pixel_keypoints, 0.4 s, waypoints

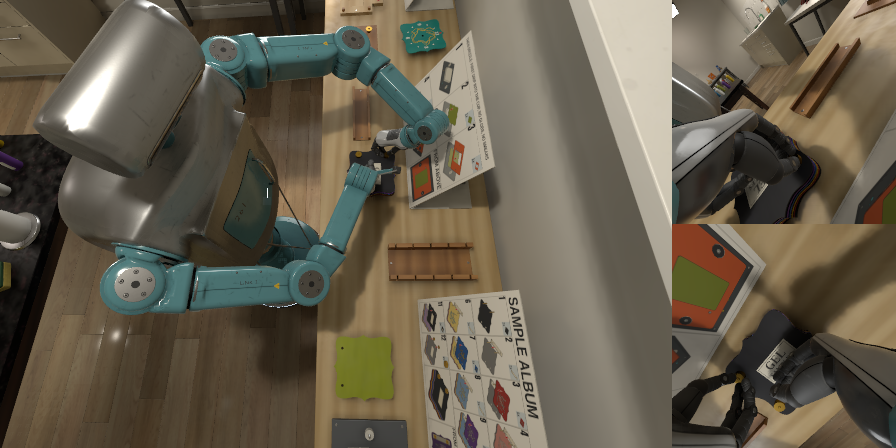R 108 -181 938, 17 -74 65, 0 66 75, 5, tips 15 36 124, 21 57 125, 4 57 125. L 163 -227 964, 8 31 95, 94 28 -17, 5, tips 21 -39 122, 23 -59 125, 7 -58 124. Base. Camera 1718, -6 -32 -95

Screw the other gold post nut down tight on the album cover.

R530455516534409508533422516t500500500i500500500m500515503 L554361503555395503544394502t495509502i501494500m500493502
